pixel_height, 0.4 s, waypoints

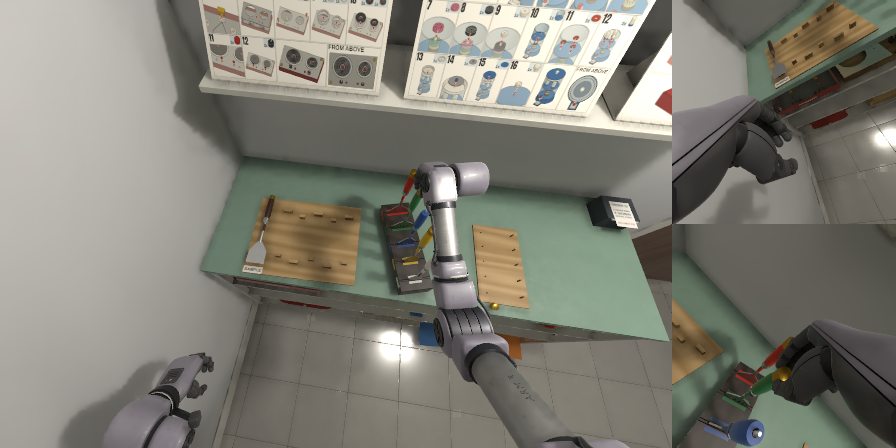R 258 666 440, -1 100 0, -13 0 99, 16, tips 14 31 124, 22 61 125, 5 63 125, -11 40 59, -27 38 54. L -339 779 -64, 3 98 -21, 7 -21 -97, 26, tips 15 -26 124, 22 -68 126, 5 -68 126, -11 -40 66, -27 -38 59. Base. Camera 993, 0 90 44, 100 0 0

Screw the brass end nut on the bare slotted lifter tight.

R419189326499607499485t503513496i499494498m500492497r500501498l500502497 L204377214500500500501t500500500i500500500m500500500r500500500l500500499
